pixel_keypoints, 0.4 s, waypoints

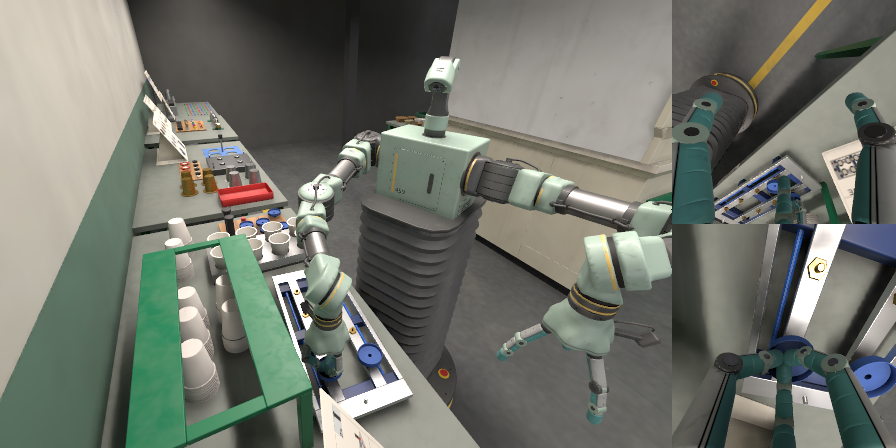R -23 329 710, -4 87 49, 99 -2 11, 0, tips 0 -9 142, 7 4 142, -5 3 142. L 389 259 552, -2 87 49, 18 49 -85, 142, tips 0 82 147, 71 -41 147, -71 -41 147. Base. Camera 708, 2 -87 -49

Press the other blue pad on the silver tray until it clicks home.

R492655499488710501496709501t500502501i495498499m503498499 L742642499755783499683660499m500500500 B500500500
